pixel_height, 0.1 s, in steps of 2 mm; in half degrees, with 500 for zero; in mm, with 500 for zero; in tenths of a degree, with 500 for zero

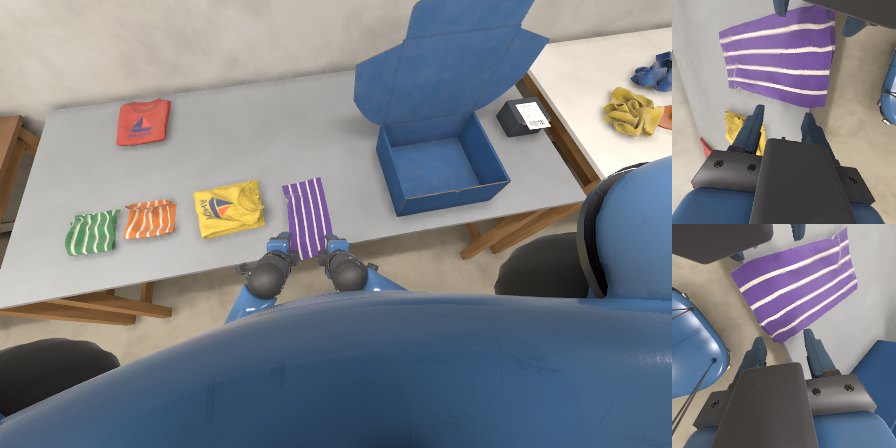R -19 746 250, -21 81 55, 7 -55 83, 55. L -141 735 255, 1 79 61, 0 61 -79, 55. Base. Camera 1594, 0 92 40, 100 0 0

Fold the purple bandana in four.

R329249420507490495500 L290250424504489493500 B500500500
